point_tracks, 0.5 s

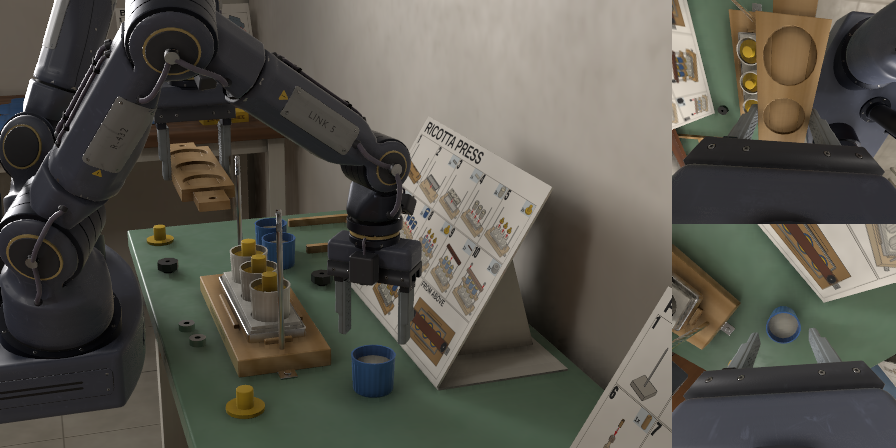R 49 134 1331, 1 95 33, 91 13 -38, 71. L -196 -78 1448, 1 95 32, -96 10 -26, 70. Base. Camera 645, 0 -95 -32
0: (373.6, 239.5, 1.292)
1: (340.9, 321.3, 1.348)
2: (406.2, 332.9, 1.313)
10: (190.4, 82.7, 1.409)
11: (162.8, 170.1, 1.436)
12: (226.5, 164.9, 1.459)
base: (0.000, 0.000, 0.000)

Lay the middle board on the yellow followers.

0: (373.6, 239.4, 1.292)
1: (340.9, 321.3, 1.348)
2: (406.2, 332.8, 1.313)
10: (242.1, 80.4, 1.427)
11: (218.0, 166.4, 1.456)
12: (272.1, 161.9, 1.476)
